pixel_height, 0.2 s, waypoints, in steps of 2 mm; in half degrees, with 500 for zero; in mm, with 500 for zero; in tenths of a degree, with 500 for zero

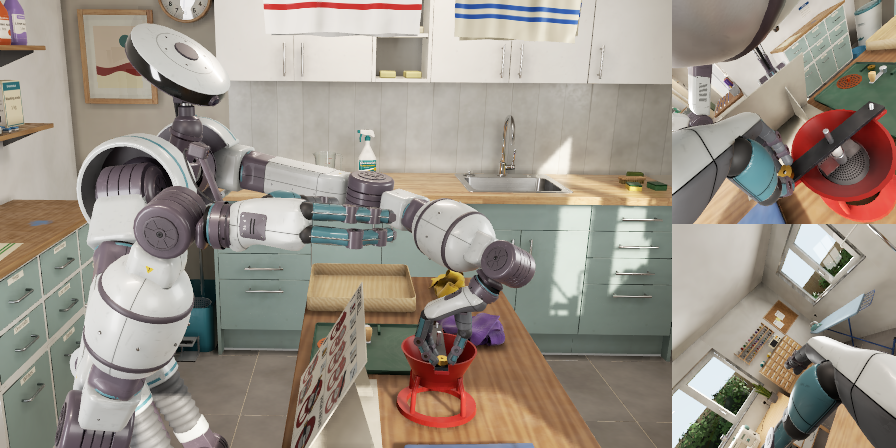R 26 219 880, 87 6 50, 50 -3 -87, 119, tips 21 -14 152, 30 130 154, 6 130 155. L 234 631 1286, -2 100 -1, 97 1 -22, 16, tips 21 -40 153, 34 -77 155, 9 -76 155. Base. Camera 1612, 0 26 97, 100 -1 0

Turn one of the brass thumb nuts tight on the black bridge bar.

R353212697 L442354491501497499486t500498499i500502499m500502499 B500500500
